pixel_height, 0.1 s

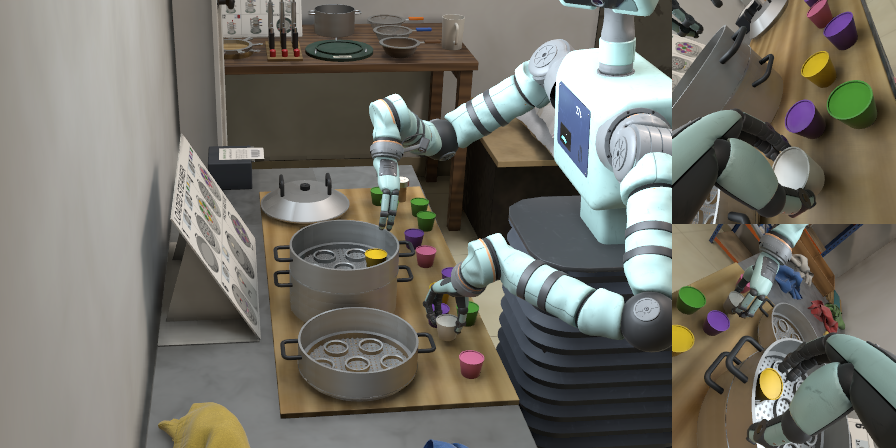R 110 819 1690, -9 100 -1, -3 -2 -100, 57, tips 13 4 105, 18 73 105, 3 74 105. L 218 942 1502, 0 100 0, 68 -1 -74, 35, tips 13 -13 105, 18 -60 106, 4 -60 105. Base. Camera 999, 1 44 90, 100 -1 0

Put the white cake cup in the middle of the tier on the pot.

R393207176500508497499t500500500i500500500m500500500 L444301098500500500484t501483497i499513497m500507498 B500500500
